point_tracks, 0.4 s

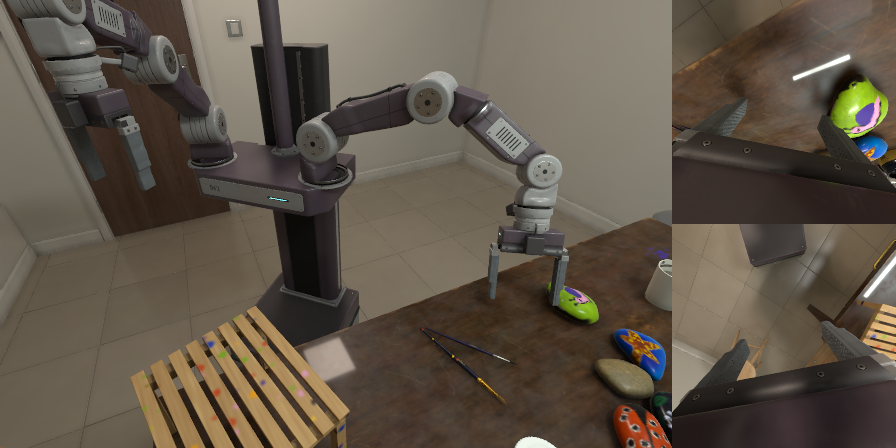R -377 -83 600, 3 84 55, 93 18 -33, 110. L 396 151 729, -1 98 19, 97 6 -25, 108. Camera 1313, -4 -84 -55
0: (90.4, 105.3, 0.534)
1: (93.8, 170.8, 0.621)
2: (147.2, 180.8, 0.578)
10: (528.1, 239.2, 0.705)
11: (555.3, 297.6, 0.713)
12: (488.7, 290.7, 0.745)

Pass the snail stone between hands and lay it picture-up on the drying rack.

0: (90.2, 105.5, 0.534)
1: (93.7, 170.9, 0.621)
2: (147.1, 180.9, 0.578)
10: (540.1, 216.2, 0.702)
11: (565.9, 273.4, 0.718)
12: (502.0, 271.2, 0.730)
